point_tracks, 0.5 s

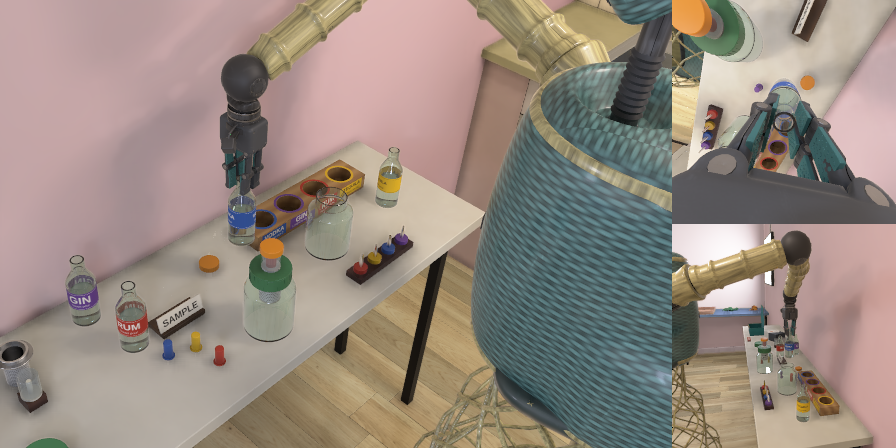R -189 -91 1556, -9 77 63, -82 -42 39, 24. Base. Camera 1197, 8 -77 -63
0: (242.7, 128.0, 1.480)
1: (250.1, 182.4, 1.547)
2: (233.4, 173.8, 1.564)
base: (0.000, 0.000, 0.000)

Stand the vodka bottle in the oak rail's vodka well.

0: (260.0, 102.0, 1.578)
1: (261.8, 152.3, 1.649)
2: (255.3, 148.3, 1.659)
